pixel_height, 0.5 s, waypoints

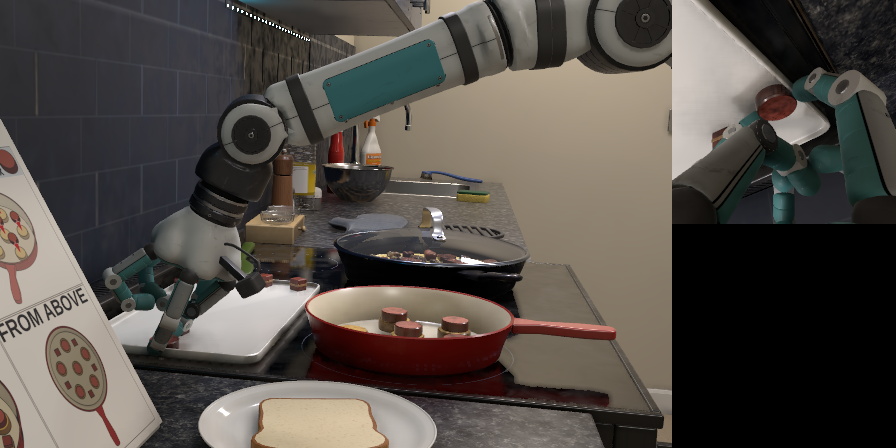R -188 258 871, -40 91 7, -90 -41 14, 39, tips 0 28 100, 25 -9 147, 16 22 108, -16 22 108, -20 -8 146. Base. Camera 282, 1 15 99, 100 -4 0

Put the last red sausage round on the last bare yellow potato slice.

R158317040500500500499t500500500i486505496l509501497 B500500500
